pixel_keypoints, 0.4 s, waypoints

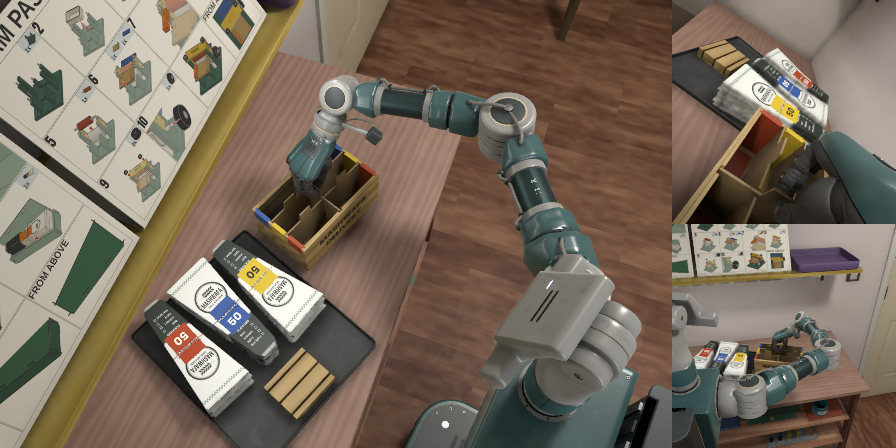R -44 -75 1378, 2 51 86, -66 65 -37, 0, tips 13 38 124, 18 53 124, 6 54 125, -10 43 56, -22 42 50. Base. Camera 1317, -4 -45 -89

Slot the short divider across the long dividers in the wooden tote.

R476395500485436503472455497t501487500i500514501m501513500r500499504l500499503 B500500500
